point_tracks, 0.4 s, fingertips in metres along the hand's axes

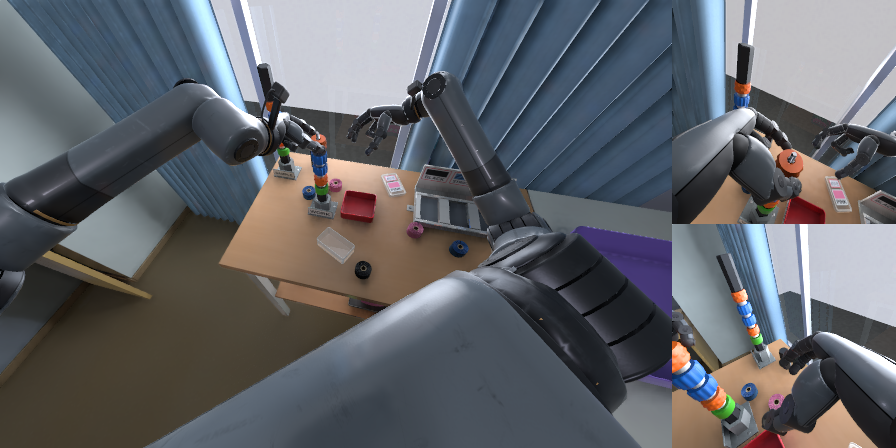R 70 -227 625, -58 72 37, -49 -68 55, 65, tips 17 6 124, 27 88 125, 6 87 125, -13 40 66. L -48 -191 520, 74 15 66, 39 70 -60, 24, tips 16 -18 124, 26 -71 125, 6 -45 63, -14 -43 56. Base. Head -27 56. Camera 579, 0 -56 -83
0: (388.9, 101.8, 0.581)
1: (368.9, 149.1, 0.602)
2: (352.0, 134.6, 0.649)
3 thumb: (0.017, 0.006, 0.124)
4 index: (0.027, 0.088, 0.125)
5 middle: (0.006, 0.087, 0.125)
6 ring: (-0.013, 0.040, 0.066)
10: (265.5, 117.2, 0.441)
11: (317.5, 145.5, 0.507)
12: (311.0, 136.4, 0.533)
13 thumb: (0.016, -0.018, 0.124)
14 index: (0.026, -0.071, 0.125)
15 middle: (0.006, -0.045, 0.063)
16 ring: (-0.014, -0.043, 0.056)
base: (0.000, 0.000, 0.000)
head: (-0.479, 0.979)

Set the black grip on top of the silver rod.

0: (362.8, 92.4, 0.592)
1: (353.6, 142.0, 0.634)
2: (337.2, 131.9, 0.668)
3 thumb: (0.017, 0.012, 0.124)
4 index: (0.027, 0.079, 0.125)
5 middle: (0.006, 0.079, 0.125)
10: (249.9, 117.7, 0.431)
11: (305.8, 147.6, 0.494)
12: (298.5, 136.2, 0.526)
13 thumb: (0.017, -0.012, 0.124)
14 index: (0.027, -0.080, 0.125)
15 middle: (0.006, -0.043, 0.071)
16 ring: (-0.014, -0.040, 0.064)
head: (-0.476, 0.978)
